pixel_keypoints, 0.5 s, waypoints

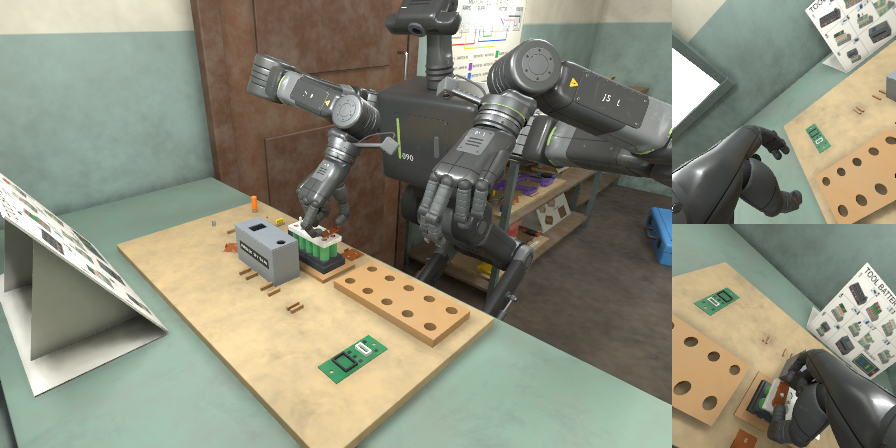R -16 15 811, 7 85 52, -74 39 -54, 20, tips 17 22 107, 17 70 108, 6 45 63, -10 43 56, -22 42 51. L 158 4 582, 1 90 43, 74 -29 60, 53, tips 15 -12 125, 24 -81 126, 6 -81 125, -10 -40 66, -21 -39 59. Base. Camera 468, -1 -90 -43

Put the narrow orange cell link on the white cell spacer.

R490433515496516501486521510t500508498i501492497m500500500r500500500l500500500 L623376500628491502595516498t500500500i500500500m500500500r500500500l500500500 B500500500
